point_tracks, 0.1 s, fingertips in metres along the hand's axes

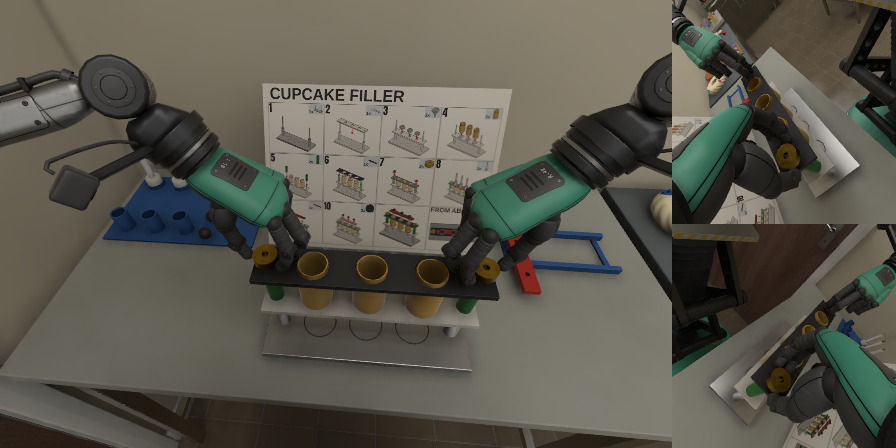R 180 51 388, 2 67 74, -98 16 -12, 34, tips 15 22 124, 24 71 126, 6 72 125, -10 41 62, -21 39 57. L -89 38 407, 2 67 74, -97 -16 16, 34, tips 15 -22 124, 24 -71 125, 6 -72 125, -10 -42 59, -22 -41 54. Base. Head 11 43. Camera 1321, -2 -67 -75
0: (528.4, 190.3, 0.299)
1: (506.6, 261.3, 0.391)
2: (464.5, 269.3, 0.384)
3 thumb: (0.015, 0.022, 0.124)
4 index: (0.024, 0.071, 0.126)
5 middle: (0.006, 0.072, 0.125)
6 ring: (-0.010, 0.041, 0.062)
7 little: (-0.021, 0.039, 0.057)
10: (241.9, 179.5, 0.318)
11: (243.9, 249.4, 0.412)
12: (284.1, 256.8, 0.403)
13 thumb: (0.015, -0.022, 0.124)
14 index: (0.024, -0.071, 0.125)
15 middle: (0.006, -0.072, 0.125)
16 ring: (-0.010, -0.042, 0.059)
17 little: (-0.022, -0.041, 0.054)
base: (0.000, 0.000, 0.000)
head: (0.187, 0.747)

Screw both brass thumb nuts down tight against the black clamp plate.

0: (527.9, 190.3, 0.298)
1: (499.4, 253.8, 0.398)
2: (471.2, 277.3, 0.377)
3 thumb: (0.014, 0.022, 0.125)
6 ring: (-0.010, 0.041, 0.065)
7 little: (-0.021, 0.039, 0.059)
10: (240.8, 179.8, 0.318)
11: (241.9, 257.6, 0.403)
12: (285.6, 249.0, 0.411)
15 middle: (0.006, -0.071, 0.125)
16 ring: (-0.010, -0.041, 0.063)
17 little: (-0.021, -0.040, 0.057)
